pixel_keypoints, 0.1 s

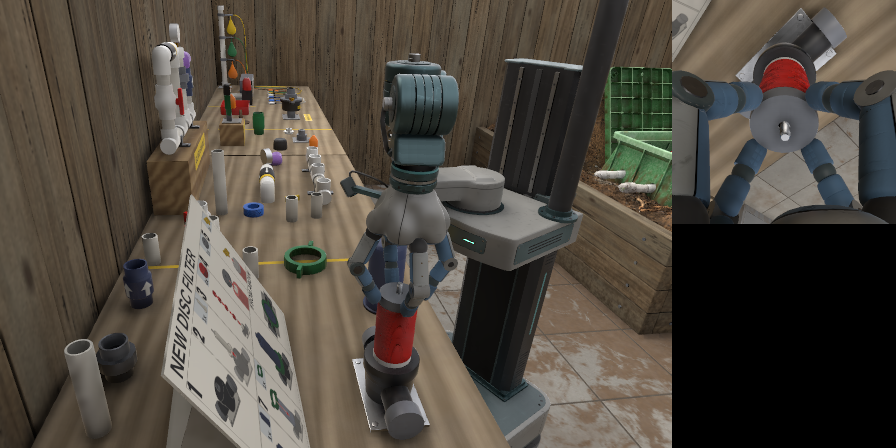R 91 95 660, -4 90 43, 98 -4 18, 53, tips 0 -36 157, 37 0 157, 0 36 157, -35 0 157. Base. Camera 558, 4 -90 -43

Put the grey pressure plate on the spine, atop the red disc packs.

R572483499536601498589595500t500496500i504500500m500504500r496500500 B500500500
